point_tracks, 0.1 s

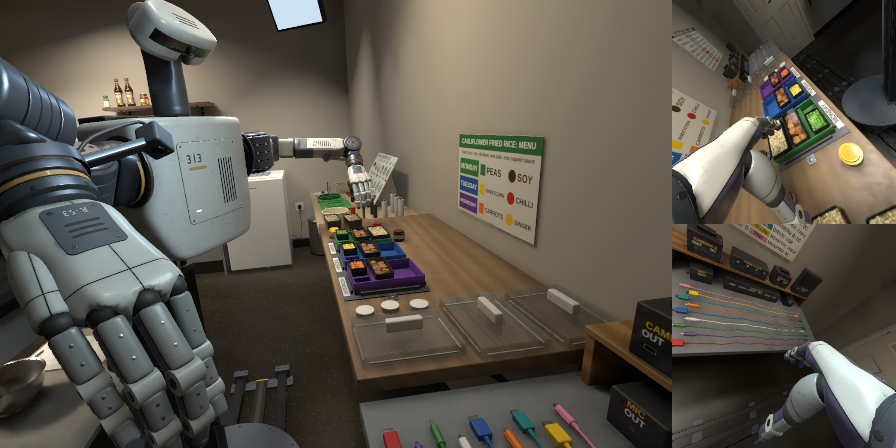R -129 115 254, 7 96 27, 83 9 -55, 96, tips 15 -12 123, 21 106 124, 4 106 125, -13 107 122, -28 104 102. L 74 -74 1277, 8 97 24, -15 -23 96, 96, tips 15 21 118, 21 -115 119, 3 -116 120, -13 -116 116, -28 -113 96. Base. Camera 400, -7 -96 -27
0: (116.3, 222.8, 0.222)
1: (117.2, 357.8, 0.286)
2: (207.0, 412.6, 0.223)
3: (0.015, -0.012, 0.123)
4: (0.021, 0.106, 0.124)
5: (0.004, 0.106, 0.125)
6: (-0.013, 0.107, 0.122)
7: (-0.028, 0.104, 0.102)
10: (353.4, 169.6, 1.248)
11: (352.3, 200.0, 1.333)
12: (358.8, 205.6, 1.221)
13: (0.015, 0.021, 0.118)
14: (0.021, -0.115, 0.119)
15: (0.003, -0.116, 0.120)
16: (-0.013, -0.116, 0.116)
17: (-0.028, -0.113, 0.096)
base: (0.000, 0.000, 0.000)

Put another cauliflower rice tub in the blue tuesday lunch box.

0: (116.6, 222.4, 0.222)
1: (117.3, 357.5, 0.286)
2: (207.2, 412.2, 0.222)
10: (350.9, 169.0, 1.302)
11: (349.7, 198.1, 1.388)
12: (356.1, 203.5, 1.277)
13: (0.015, 0.021, 0.117)
15: (0.004, -0.116, 0.120)
16: (-0.013, -0.116, 0.117)
